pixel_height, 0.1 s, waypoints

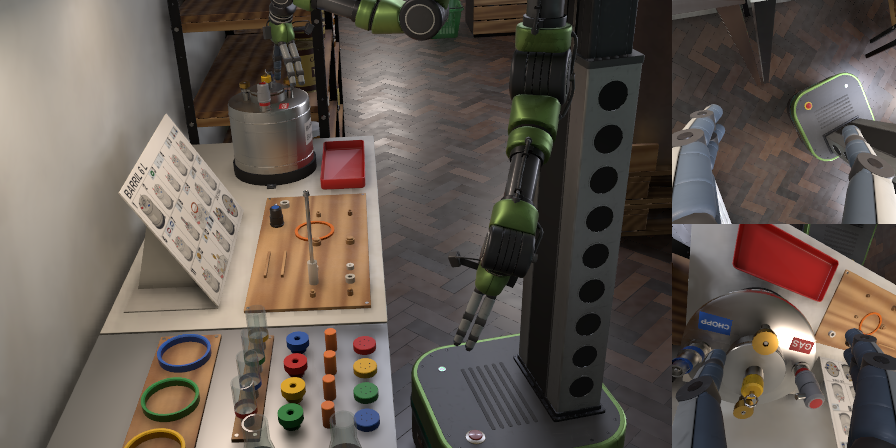R -163 606 1955, 5 99 -16, 40 -16 -90, 126, tips 0 -75 146, 12 74 147, -12 74 146. L 207 856 1219, -26 94 22, 36 -12 93, 126, tips 0 75 145, 12 -74 147, -12 -74 147. Base. Camera 868, -3 47 88, 100 6 0

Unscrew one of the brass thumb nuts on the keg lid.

R286076264497516498499t500500500i500500500m500500500 L473314011 B499500500
